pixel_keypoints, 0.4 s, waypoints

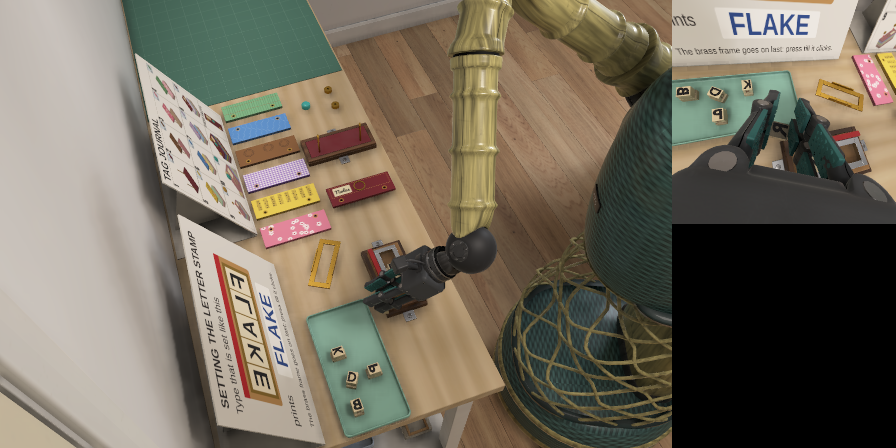R 85 141 1230, -65 42 63, 10 -77 62, 23. Camera 1203, -6 -58 -81

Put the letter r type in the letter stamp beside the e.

R586555511542572532551555524
